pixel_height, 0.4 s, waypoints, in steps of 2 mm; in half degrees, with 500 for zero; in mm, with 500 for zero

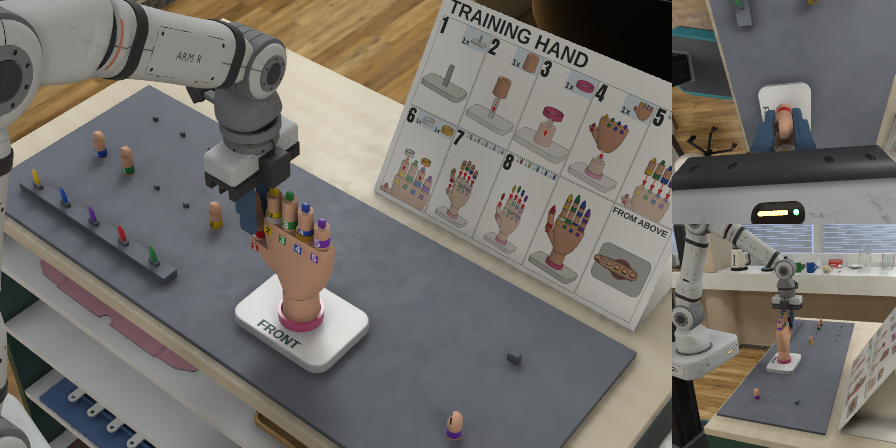R -95 873 947, 0 100 0, 64 0 77, 19. Camera 1906, 0 68 73, 100 0 0

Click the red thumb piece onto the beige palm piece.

R256214517501499500514
